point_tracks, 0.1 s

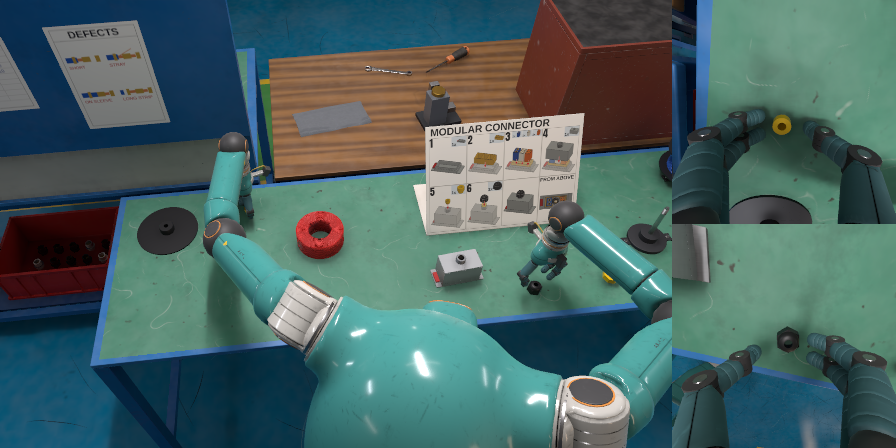R 499 131 1376, 1 62 78, 91 -33 25, 50, tips 0 -34 146, 12 33 146, -12 33 146. L -252 -49 1582, 3 63 78, 34 73 -60, 41, tips 0 30 145, 12 -28 147, -12 -28 147. Base. Camera 1221, -2 -63 -78
0: (550.0, 247.4, 1.282)
1: (524.3, 280.8, 1.367)
2: (547.5, 270.8, 1.384)
3: (0.000, -0.034, 0.146)
4: (0.012, 0.033, 0.146)
5: (-0.012, 0.033, 0.146)
10: (240.0, 176.8, 1.488)
11: (249.3, 213.5, 1.563)
12: (244.2, 198.4, 1.600)
13: (0.000, 0.030, 0.145)
14: (0.012, -0.028, 0.147)
15: (-0.012, -0.028, 0.147)
base: (0.000, 0.000, 0.000)

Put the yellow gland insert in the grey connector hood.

10: (239.9, 176.8, 1.488)
11: (249.0, 212.9, 1.565)
12: (244.3, 199.1, 1.598)
13: (0.000, 0.026, 0.145)
14: (0.012, -0.024, 0.147)
15: (-0.012, -0.024, 0.147)
